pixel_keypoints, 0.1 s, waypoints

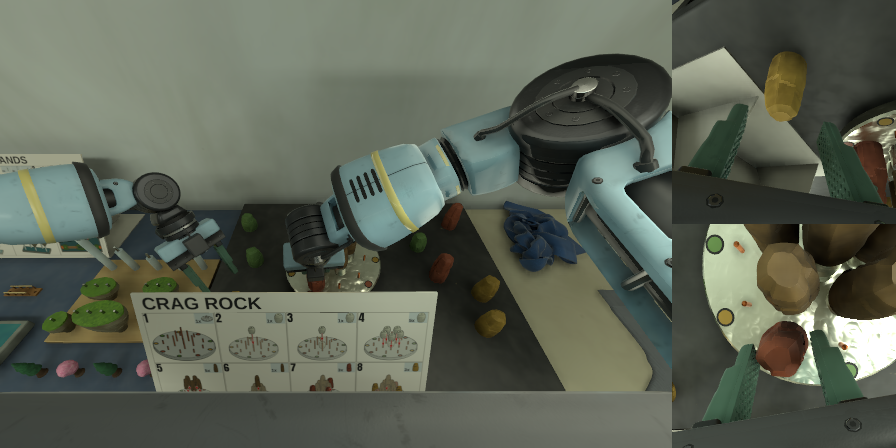R -46 101 551, -5 41 91, 99 -7 9, 42. L -255 118 524, 38 83 40, 63 -55 55, 56. Base. Head 0 46. Camera 567, 0 -70 -72

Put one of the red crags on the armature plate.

R476524444463553456492549456 L349512499398562499367597500 B501500500 E501499
